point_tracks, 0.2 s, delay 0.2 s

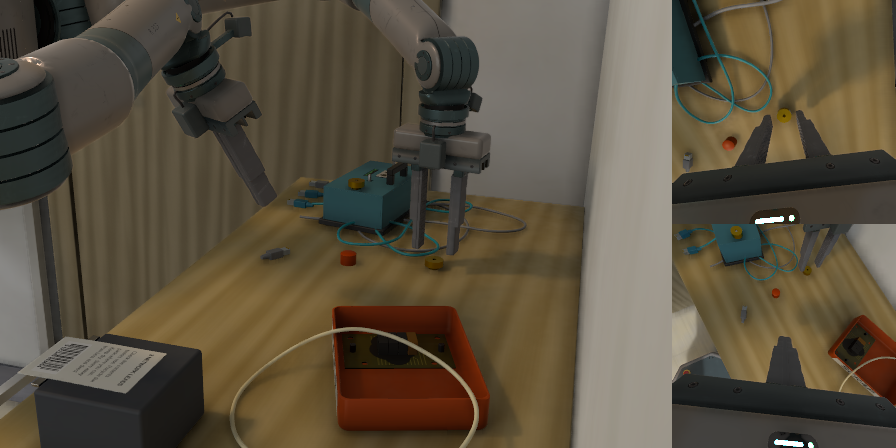R -93 -39 1051, 39 75 54, 59 24 -77, 0. L 145 26 1189, -2 94 34, 89 17 -42, 42. Base. Camera 466, 2 -94 -34
0: (219.3, 116.3, 0.986)
1: (258.5, 190.8, 1.058)
2: (266.7, 194.1, 1.043)
10: (439.3, 161.6, 1.148)
11: (454.4, 244.8, 1.176)
12: (414.6, 237.3, 1.202)
base: (0.000, 0.000, 0.000)

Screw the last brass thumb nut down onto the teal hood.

0: (219.2, 116.4, 0.986)
1: (258.5, 190.9, 1.058)
2: (266.6, 194.2, 1.043)
10: (438.7, 174.8, 1.155)
11: (453.7, 257.2, 1.183)
12: (414.1, 249.5, 1.209)
